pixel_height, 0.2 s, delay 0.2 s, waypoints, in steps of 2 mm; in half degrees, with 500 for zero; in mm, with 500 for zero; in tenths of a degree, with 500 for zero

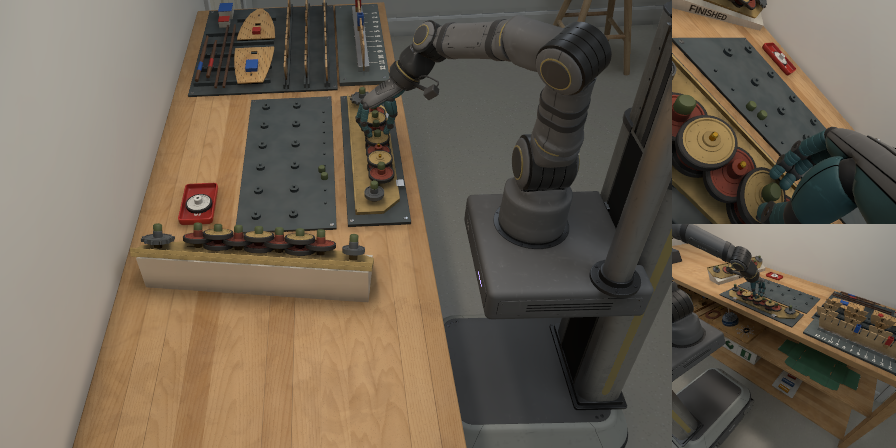R 58 792 1136, 0 100 0, -100 0 -3, 22, tips 12 22 105, 20 57 106, 5 57 106. Base. Camera 1673, -2 68 73, 100 4 0

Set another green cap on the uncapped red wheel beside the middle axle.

R373124448499500500501t500500500i500501500m500500500 B501501500
